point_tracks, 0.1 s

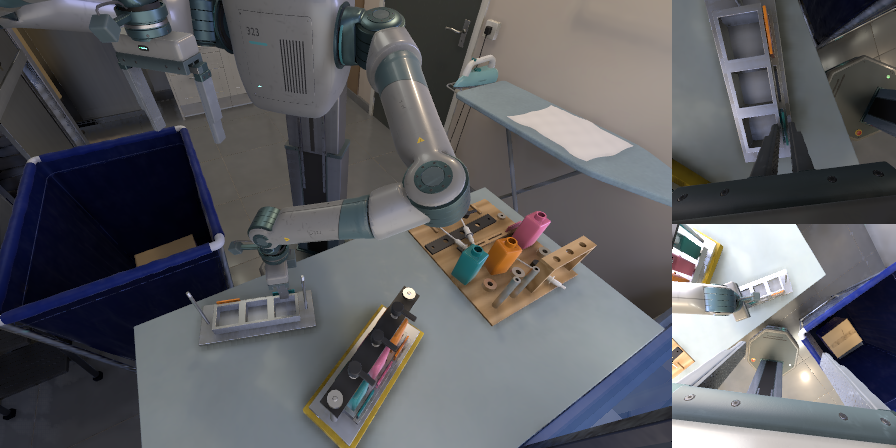R -292 -187 595, -1 67 74, -95 -23 19, 128. L -142 181 822, -1 67 74, -18 -73 66, 16. Base. Camera 789, 1 -67 -74
0: (161.5, 63.1, 0.506)
1: (219.8, 134.6, 0.580)
2: (155.2, 121.6, 0.609)
10: (276.9, 264.5, 0.733)
11: (282.4, 283.9, 0.834)
12: (283.2, 295.4, 0.810)
base: (0.000, 0.000, 0.000)

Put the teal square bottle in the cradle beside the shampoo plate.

0: (161.6, 63.1, 0.506)
1: (219.8, 134.7, 0.580)
2: (155.2, 121.7, 0.609)
10: (276.7, 262.9, 0.729)
11: (282.3, 282.7, 0.829)
12: (283.1, 294.2, 0.806)
